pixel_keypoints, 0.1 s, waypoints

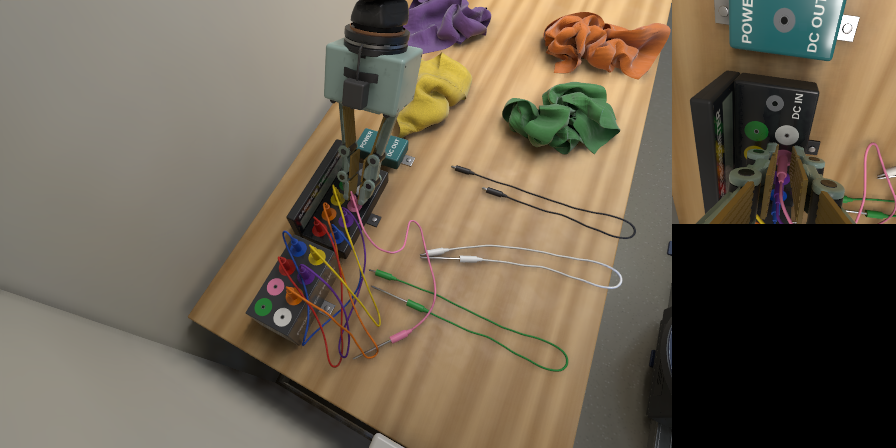R 40 -66 665, -6 77 64, 87 35 -34, 16. Base. Camera 615, -14 -48 -87

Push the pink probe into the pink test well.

R531299437515400442533410436 B500500500
